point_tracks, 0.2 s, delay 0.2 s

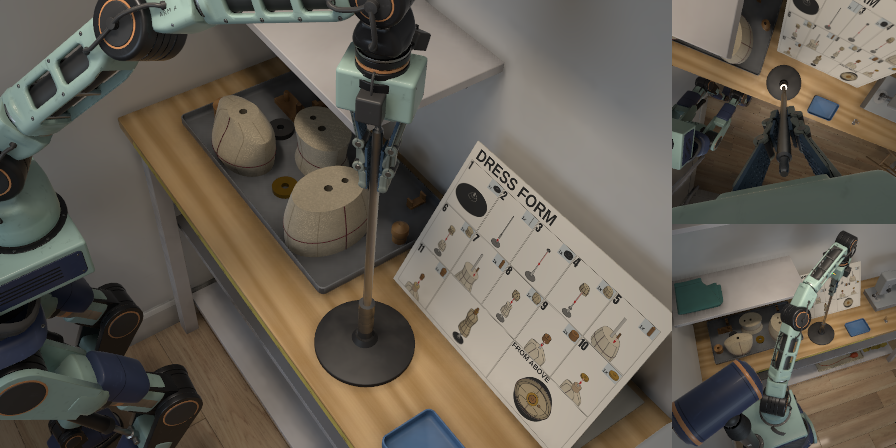R 52 -66 1074, -1 66 75, 95 25 -21, 13. Base. Camera 1168, 1 -66 -75
0: (378.7, 102.4, 0.984)
1: (362.4, 169.8, 1.078)
2: (386.3, 175.8, 1.071)
base: (0.000, 0.000, 0.000)

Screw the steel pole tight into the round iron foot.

0: (378.7, 102.5, 0.984)
1: (371.2, 167.8, 1.080)
2: (377.4, 177.9, 1.068)
